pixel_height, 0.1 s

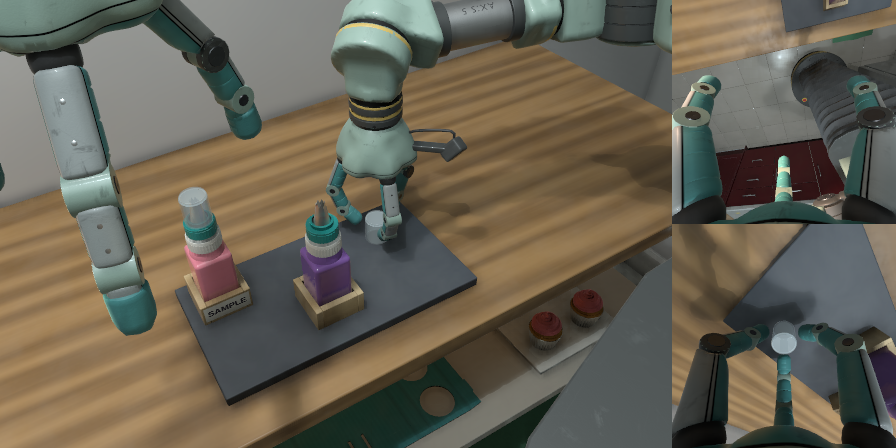R 26 512 579, 0 100 0, -68 0 -73, 39, tips 0 -28 147, 24 14 147, -24 14 147. L -119 185 240, 0 100 0, 67 0 74, 142, tips 0 82 147, 71 -41 147, -71 -41 147. Base. Camera 562, -4 67 74, 100 5 0

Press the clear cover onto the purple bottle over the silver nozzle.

R376219045500500500501t500500500i500500500m500500500 L121186377 B500500500
